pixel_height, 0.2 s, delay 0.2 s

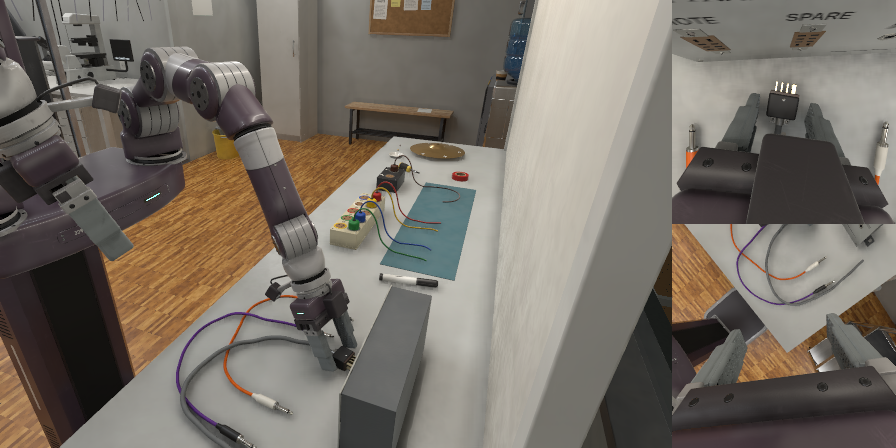R -276 234 437, 28 94 21, 65 -2 -76, 94. L 15 530 547, 35 91 -23, -57 1 -82, 56. Camera 553, 1 45 89, 100 -2 0

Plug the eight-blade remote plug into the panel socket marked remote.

R103229319 L338352020500500500460
